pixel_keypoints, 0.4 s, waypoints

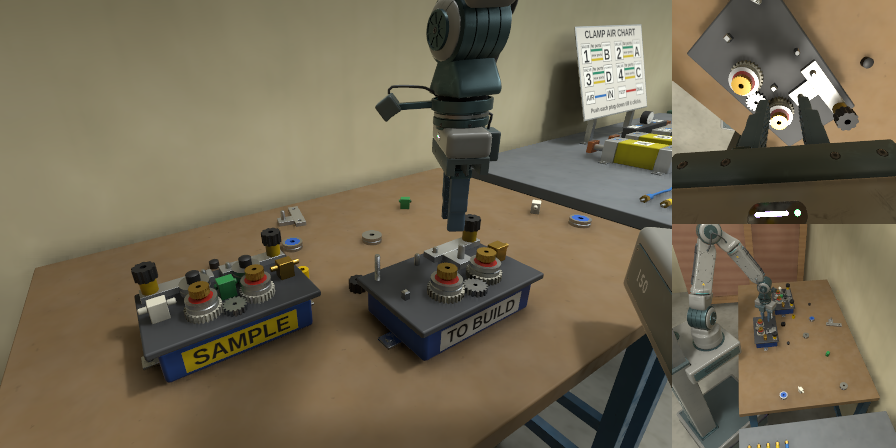R 156 -11 507, 6 91 42, 8 -42 90, 30. Base. Camera 359, -5 -91 -42

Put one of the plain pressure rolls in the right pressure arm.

R624331679631459653608437673 B500500500
